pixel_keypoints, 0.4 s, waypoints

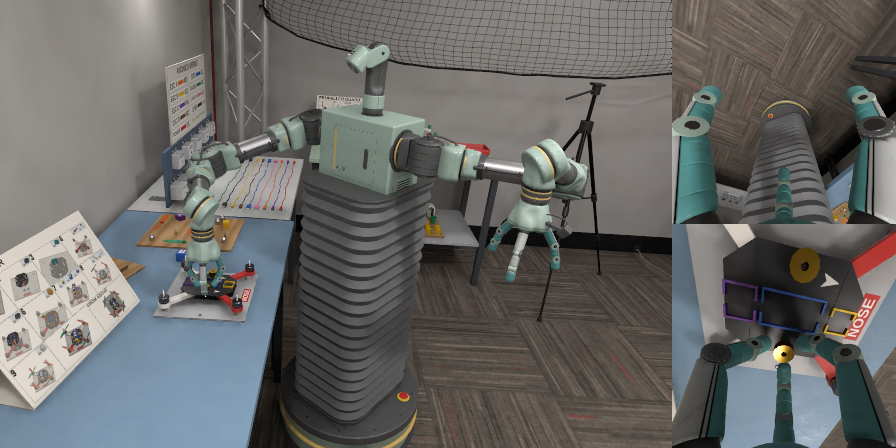R -370 173 1385, -6 91 41, 94 19 -29, 33, tips 0 -25 146, 21 12 146, -21 12 147. L 418 86 1115, -7 91 41, -53 32 -79, 142, tips 0 82 147, 71 -41 147, -71 -41 147. Base. Camera 810, 6 -91 -41

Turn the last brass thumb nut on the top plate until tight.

R367533500360595479378584521t500500501i501500500m499501500 L693482500 B500500500
